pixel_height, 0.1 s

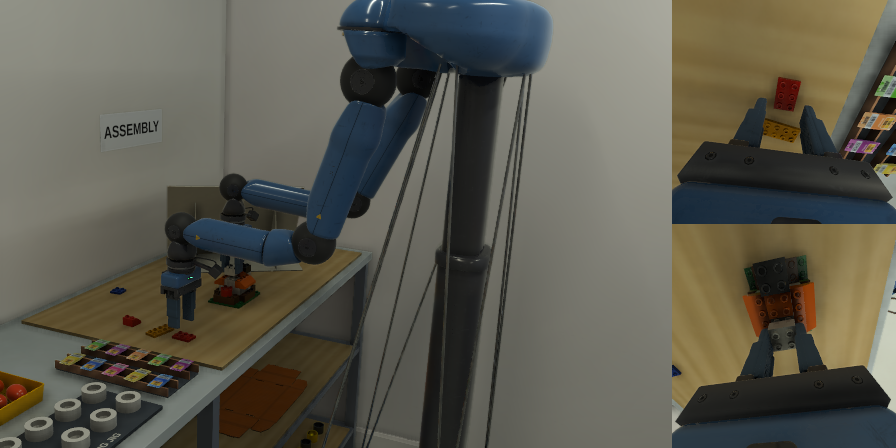R -251 585 1748, 0 100 0, 94 0 -35, 30. L -332 634 1490, 0 100 0, -40 0 -91, 45. Base. Camera 690, 1 25 97, 100 -6 0

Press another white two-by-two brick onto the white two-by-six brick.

R231269099500500500470 L180318056500500500501 B500500500
